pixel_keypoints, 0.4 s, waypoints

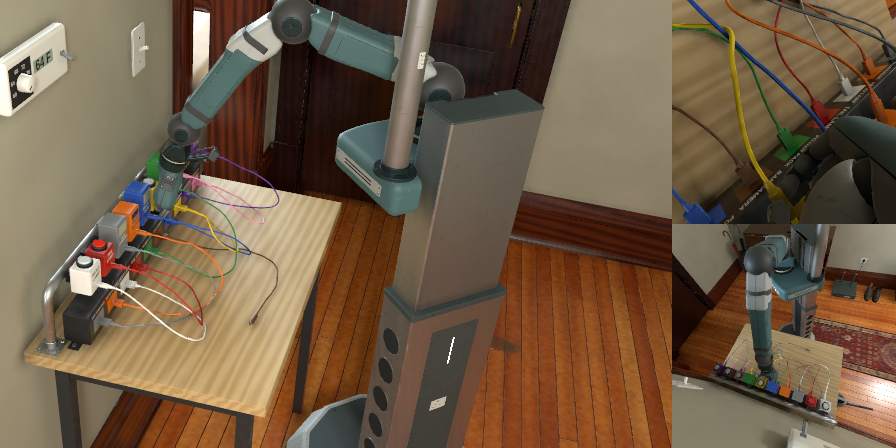R -413 -46 1966, -29 29 91, -25 90 -36, 0, tips 18 35 106, 19 55 108, 7 45 63. Base. Camera 1216, 11 -83 -55

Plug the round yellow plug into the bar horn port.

R334444501330463501327474501t500511494i503488492m500500500
